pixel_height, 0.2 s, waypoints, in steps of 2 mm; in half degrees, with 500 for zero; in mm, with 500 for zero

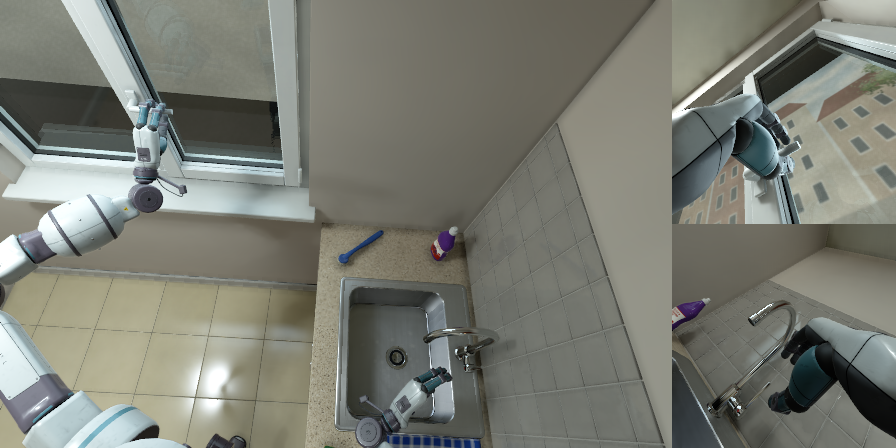R 394 1193 106, 86 40 32, 25 -87 43, 70, tips 22 13 154, 30 104 154, 5 103 155. L -457 812 793, 5 0 100, -1 100 0, 24, tips 22 -35 154, 30 -78 155, 6 -81 154. Camera 1541, 6 88 48, 100 -7 0

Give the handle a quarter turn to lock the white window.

R436382174500500500501t500500500i500500500m500500500 L160112365500500500490t500495500i500507499m500505500
